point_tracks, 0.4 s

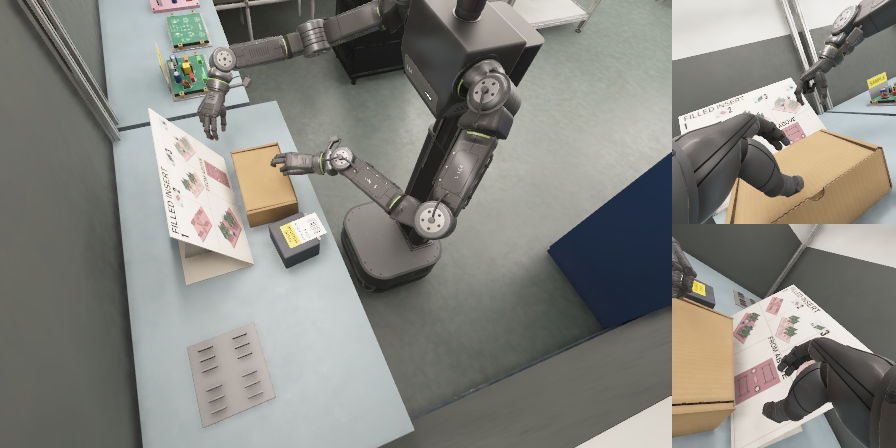R -355 -277 1084, -8 73 68, -26 64 -72, 43, tips 13 10 105, 20 65 105, 5 68 106, -8 34 56, -18 32 50. L -154 -178 1076, -56 9 82, 82 11 55, 43, tips 12 -13 104, 20 -68 106, 5 -70 105, -8 -34 56, -18 -33 50. Base. Camera 1839, 7 -50 -86
0: (211.4, 92.6, 1.003)
1: (222.6, 126.8, 1.107)
2: (212.2, 136.3, 1.061)
3: (0.013, 0.010, 0.105)
4: (0.020, 0.065, 0.105)
5: (0.005, 0.068, 0.106)
6: (-0.008, 0.034, 0.056)
7: (-0.018, 0.032, 0.050)
10: (303.2, 153.7, 0.977)
11: (293.0, 166.0, 1.093)
12: (273.9, 161.6, 1.058)
13: (0.012, -0.013, 0.104)
14: (0.020, -0.068, 0.106)
15: (0.005, -0.070, 0.105)
16: (-0.008, -0.034, 0.056)
17: (-0.018, -0.033, 0.050)
base: (0.000, 0.000, 0.000)

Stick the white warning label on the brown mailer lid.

0: (236.4, 96.6, 1.046)
1: (237.9, 136.0, 1.120)
2: (231.3, 139.1, 1.073)
3: (0.013, 0.017, 0.104)
4: (0.020, 0.060, 0.105)
5: (0.005, 0.061, 0.105)
6: (-0.008, 0.034, 0.055)
10: (338.7, 179.6, 0.980)
11: (313.0, 192.0, 1.072)
12: (302.1, 186.5, 1.040)
13: (0.012, -0.020, 0.104)
14: (0.020, -0.058, 0.106)
15: (0.005, -0.058, 0.105)
